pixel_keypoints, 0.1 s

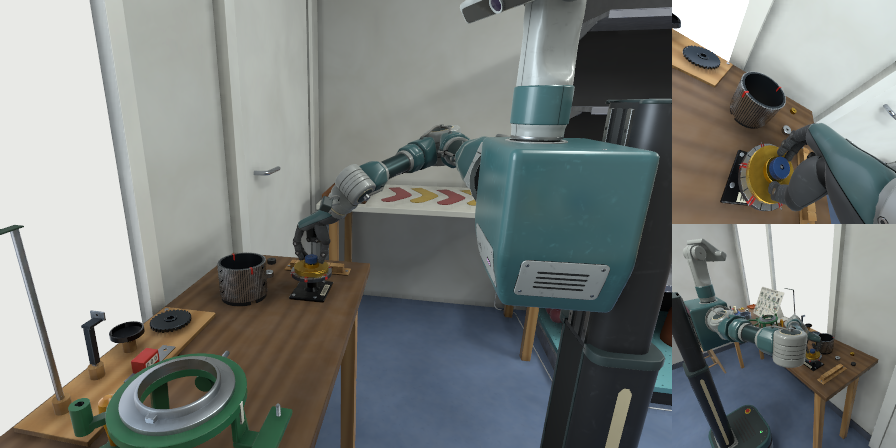R -60 81 997, -2 95 31, -88 -17 44, 37, tips 15 21 124, 23 73 126, 7 73 125, -10 40 66, -21 39 59. Base. Camera 469, 0 -96 -29

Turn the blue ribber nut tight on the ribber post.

R476477503487548508463544492t500499500i500500500r500500500l500500500 B500500500
